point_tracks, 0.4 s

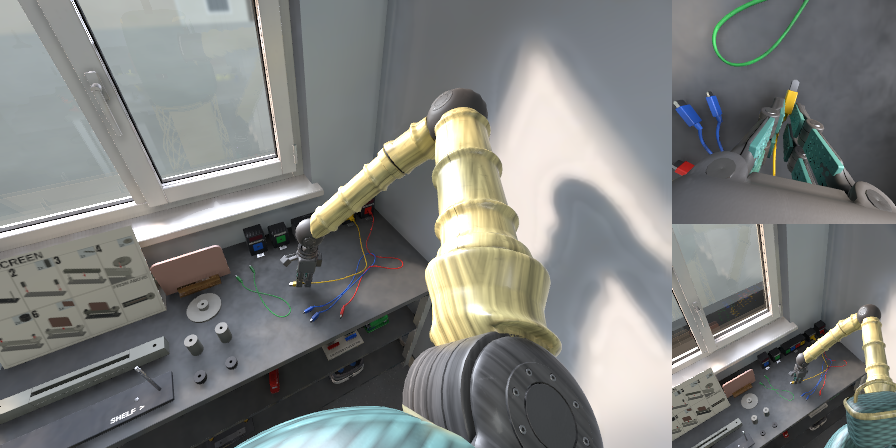R -113 199 992, -16 75 65, -11 -66 74, 11. Camera 845, 0 -75 -66
0: (305.8, 256.8, 0.914)
1: (302.7, 283.3, 0.980)
2: (302.5, 276.2, 1.003)

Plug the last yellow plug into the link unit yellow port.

0: (300.0, 253.7, 0.909)
1: (305.0, 275.4, 0.994)
2: (305.7, 270.3, 1.007)
